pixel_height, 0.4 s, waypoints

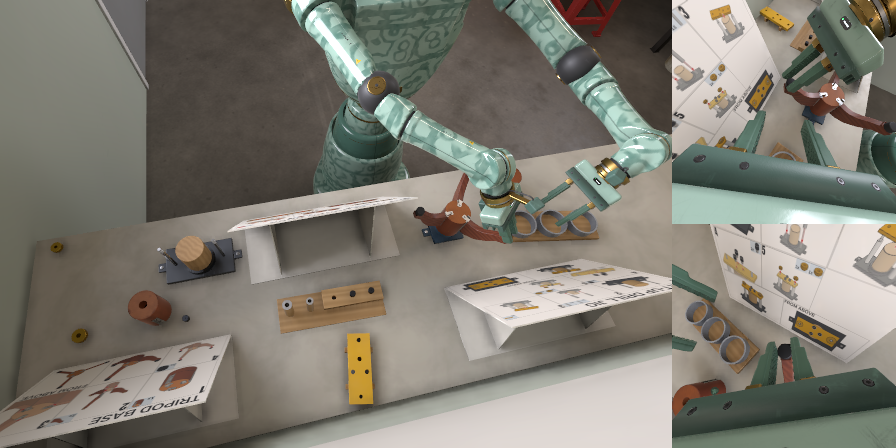R 448 781 345, 50 79 -35, -58 0 -82, 19. L 540 742 387, -62 71 -33, -46 1 89, 50. Base. Camera 966, 4 91 42, 100 -4 0

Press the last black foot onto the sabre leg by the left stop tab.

R506234175501499501481 L551211224501500499500 B500499500
